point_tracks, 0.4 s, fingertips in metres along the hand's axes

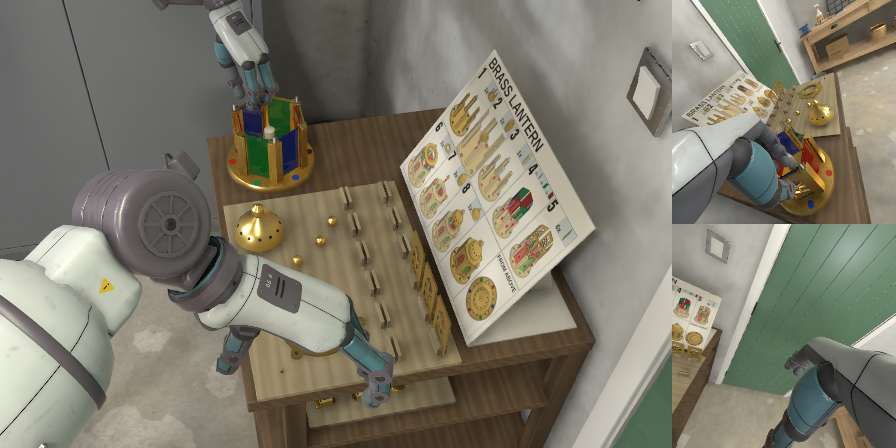R -35 142 779, -2 66 75, 99 11 -7, 119, tips 21 -14 152, 30 130 154, 6 130 155. L -168 -243 1505, 2 70 72, -71 -50 51, 23, tips 21 -36 154, 30 -79 155, 6 -80 155. Base. Camera 1109, 2 -66 -75
0: (297.2, 295.5, 0.689)
1: (229.2, 360.0, 0.784)
2: (369.9, 377.7, 0.774)
3 thumb: (0.021, -0.014, 0.152)
4 index: (0.030, 0.130, 0.154)
5 middle: (0.006, 0.130, 0.155)
10: (239.1, 39.3, 1.419)
11: (238.4, 89.5, 1.516)
12: (253.3, 99.0, 1.494)
13 thumb: (0.021, -0.036, 0.154)
14 index: (0.030, -0.079, 0.155)
15 middle: (0.006, -0.080, 0.155)
base: (0.000, 0.000, 0.000)

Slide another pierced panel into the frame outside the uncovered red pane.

0: (297.2, 295.5, 0.689)
1: (229.2, 359.9, 0.784)
2: (369.9, 377.7, 0.774)
10: (238.6, 33.2, 1.409)
11: (238.0, 84.1, 1.506)
12: (252.9, 93.6, 1.485)
